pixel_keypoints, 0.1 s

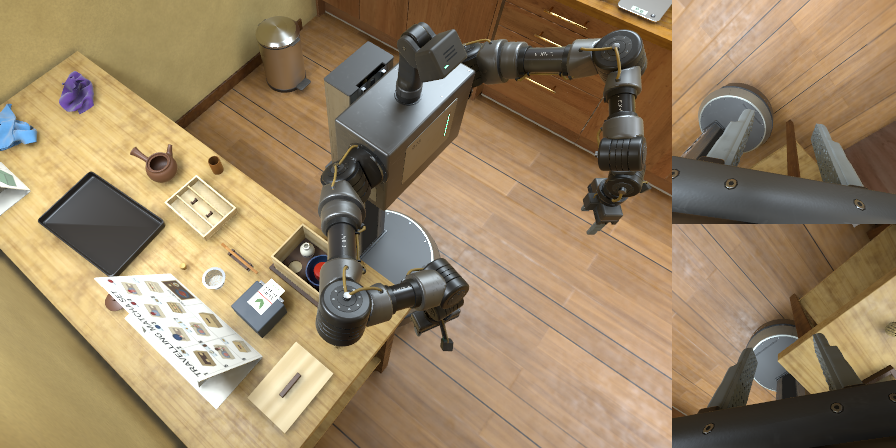R 246 267 1271, 5 47 88, -92 37 -14, 60. L 679 -13 1304, 6 46 88, -3 89 -46, 61. Base. Camera 1453, -5 -46 -88

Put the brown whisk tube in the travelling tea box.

R599630500606641500579660500 L770457500754510501747474498 B500500483
